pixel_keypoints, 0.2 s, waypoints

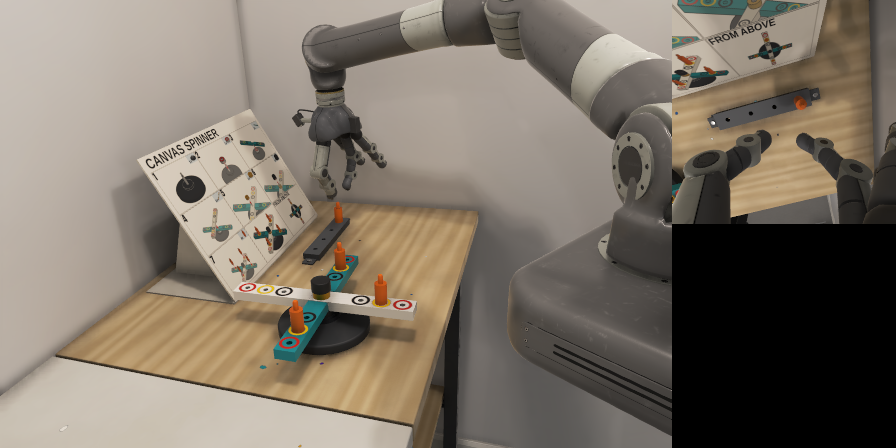R 7 -87 1207, 10 91 41, 61 -38 70, 31, tips 0 -28 176, 30 125 157, 0 26 178, -30 125 157. Base. Camera 508, -6 -92 -39

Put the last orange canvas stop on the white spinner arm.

R495370534492453533507440535t500500500i500499501m500500500r500501499 B500500500
